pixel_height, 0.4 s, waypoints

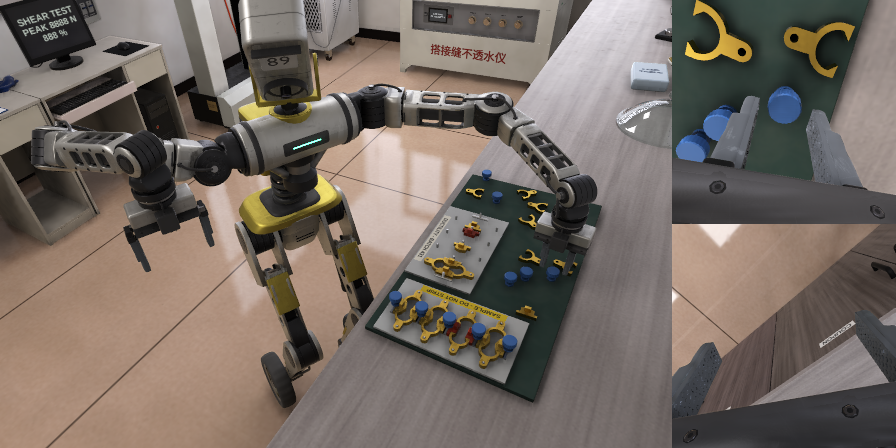R -341 584 669, 0 100 0, 87 0 49, 110. L 440 823 813, -1 100 0, 80 1 -60, 40. Base. Camera 881, -5 63 78, 100 8 0

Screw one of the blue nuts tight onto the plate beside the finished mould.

R177250297 L553269040501500500500 B500500500
